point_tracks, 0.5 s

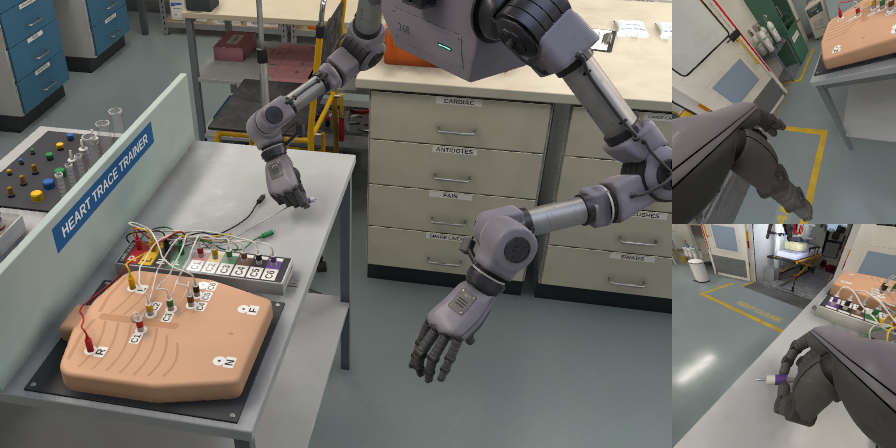R -75 -49 1894, 46 68 57, 3 63 -78, 1, tips 15 34 108, 22 55 109, 5 44 64, -12 42 57, -28 39 52. L 185 219 1291, 1 83 56, 83 -32 46, 96, tips 15 12 123, 26 -105 124, 5 -106 125, -16 -106 122, -40 -102 103. Base. Camera 1044, -1 -83 -56
0: (281.3, 168.9, 1.826)
1: (305.1, 201.1, 1.902)
2: (305.1, 206.1, 1.886)
3: (0.015, 0.034, 0.108)
4: (0.022, 0.055, 0.109)
5: (0.005, 0.044, 0.064)
6: (-0.012, 0.042, 0.057)
7: (-0.028, 0.039, 0.052)
10: (448.7, 296.7, 1.224)
11: (468.7, 338.0, 1.317)
12: (416.9, 364.9, 1.264)
13: (0.015, 0.012, 0.123)
14: (0.026, -0.105, 0.124)
15: (0.005, -0.106, 0.125)
16: (-0.016, -0.106, 0.122)
17: (-0.040, -0.102, 0.103)
base: (0.000, 0.000, 0.000)

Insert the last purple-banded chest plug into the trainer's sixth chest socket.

0: (258.1, 154.3, 1.734)
1: (272.4, 195.5, 1.807)
2: (272.5, 199.8, 1.790)
3: (0.017, 0.040, 0.105)
4: (0.022, 0.050, 0.106)
5: (0.005, 0.044, 0.063)
6: (-0.012, 0.042, 0.056)
7: (-0.027, 0.040, 0.051)
10: (448.5, 296.8, 1.224)
11: (468.6, 338.1, 1.317)
12: (416.7, 365.0, 1.264)
